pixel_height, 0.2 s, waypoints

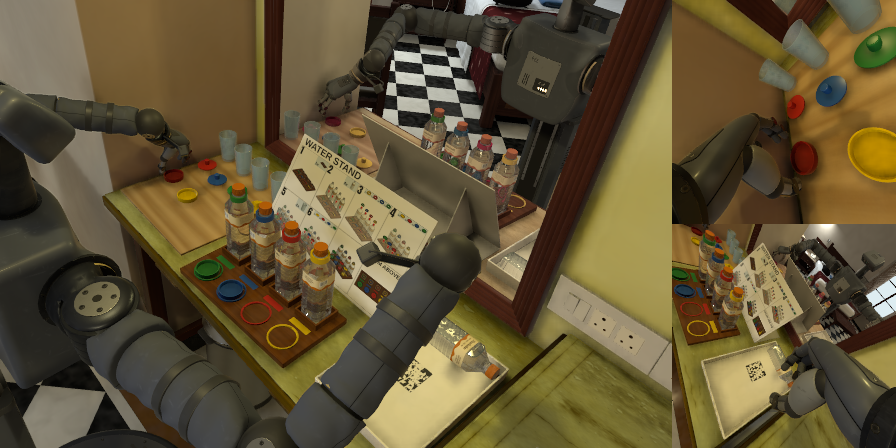R 178 653 626, 0 100 0, 18 0 98, 24, tips 15 20 124, 15 74 126, 6 44 74, -10 40 66, -22 39 60. L -399 911 1393, -27 95 16, -51 0 -86, 65, tips 15 -7 124, 24 -87 125, 6 -87 125, -10 -40 66, -22 -39 60. Base. Camera 966, 5 62 79, 100 -7 0

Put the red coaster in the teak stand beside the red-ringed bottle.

R417309312t500500500i500500499m500500500r500500500l500500500 L172164051500500500499t500500500i500501500m500501500l500500500 B500500500
